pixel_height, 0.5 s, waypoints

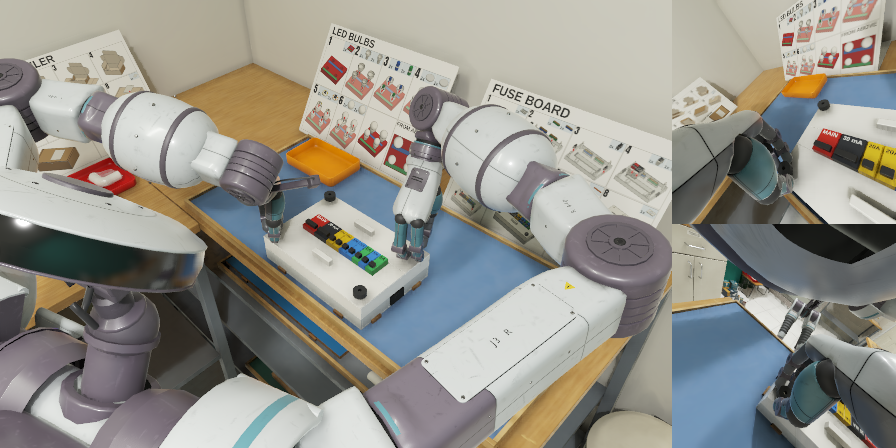R 114 731 780, 1 100 0, -54 1 -84, 15, tips 23 40 152, 34 75 154, 9 76 154. L -168 730 849, -1 100 0, 20 0 -98, 15, tips 21 -40 152, 33 -77 154, 9 -75 152. Camera 824, -4 65 76, 100 6 0

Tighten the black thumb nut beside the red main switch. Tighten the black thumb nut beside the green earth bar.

R416245095501608501485t500515495i499494498m500493497 L273226096500603500485t502486496i499506498m500503498
